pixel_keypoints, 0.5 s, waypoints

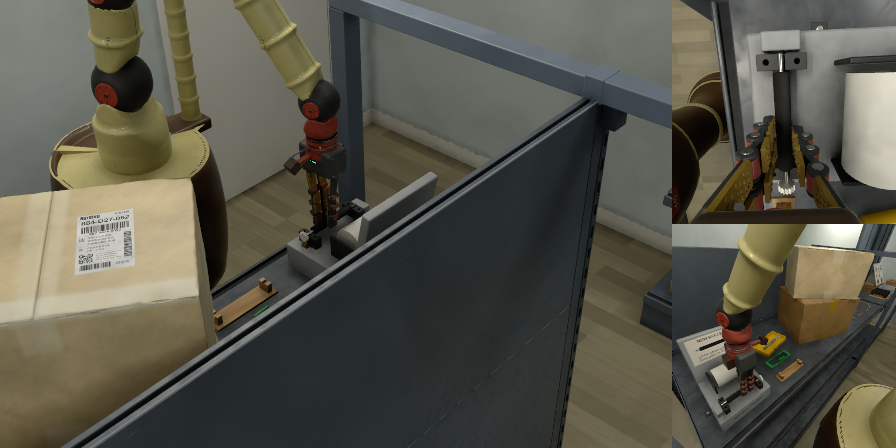R -19 -17 1938, 5 79 61, 71 40 -58, 17. Camera 1236, -5 -80 -59

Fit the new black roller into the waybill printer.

R487420502482484504499498500
